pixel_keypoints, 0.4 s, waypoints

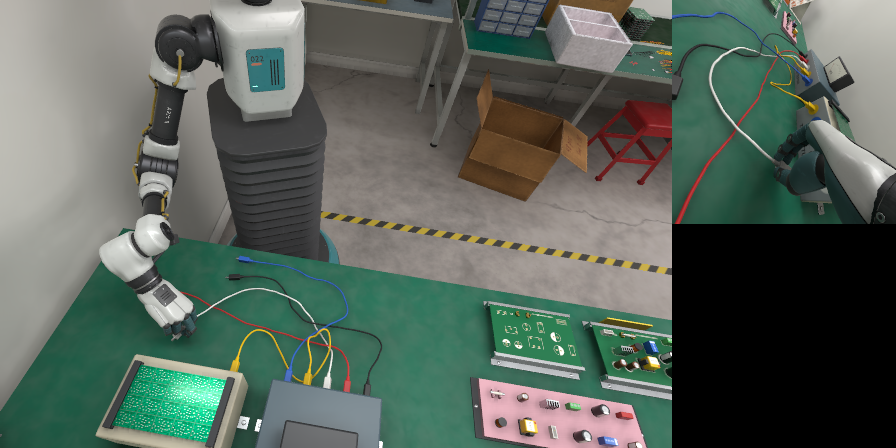R -364 242 832, -13 76 64, 88 38 -27, 7, tips 14 37 124, 23 57 126, 6 60 125, -9 40 59, -21 40 53. Base. Camera 870, 8 -62 -78

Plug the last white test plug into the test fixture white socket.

R324605463334652467342655473t501509497i499495498m500495498r499502497l500502498 B500500500
